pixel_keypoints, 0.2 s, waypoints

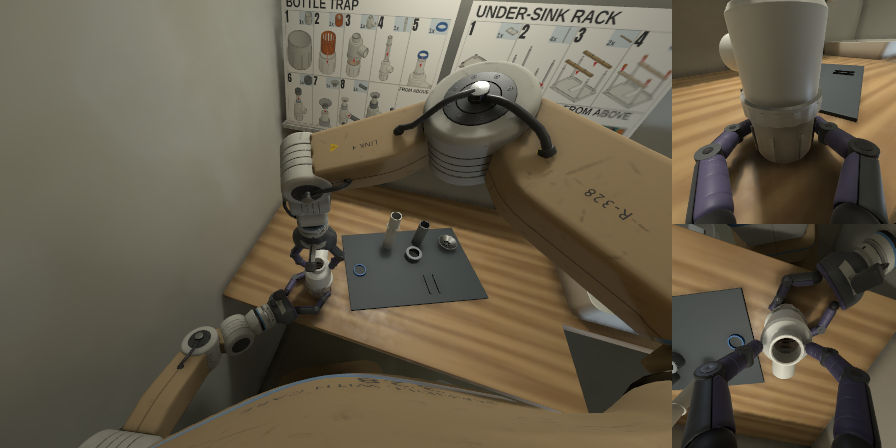R -44 99 558, 0 63 78, -100 -5 4, 50, tips 0 -33 146, 0 33 146. L -50 177 648, 78 -35 51, 61 62 -50, 61, tips 0 38 146, 0 -40 147. Base. Camera 640, 0 -63 -77

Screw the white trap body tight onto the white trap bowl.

R478515499495550520467566479t500500500i500500500 L444623499488603506475577494t500478495i500535491 B500500500
